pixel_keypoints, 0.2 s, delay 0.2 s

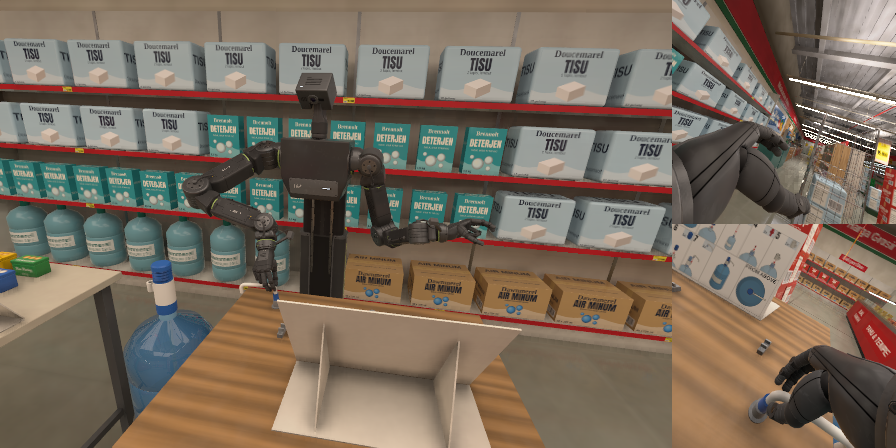R -199 196 996, 21 94 26, -15 30 -94, 21, tips 13 22 105, 20 56 105, 5 56 105, -8 34 56, -17 33 50. L 464 35 965, 72 40 -58, -68 60 -43, 60, tips 13 -3 105, 20 -76 105, 6 -76 106, -8 -34 55, -17 -32 50. Base. Camera 574, 5 -95 -30

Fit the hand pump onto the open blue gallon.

R427545505439594498436599512t500508500i500492500m500492500r500499500l500500500 L612493500641528498655503502t500500500i500500500m500501500r500500500l500499500 B500500500
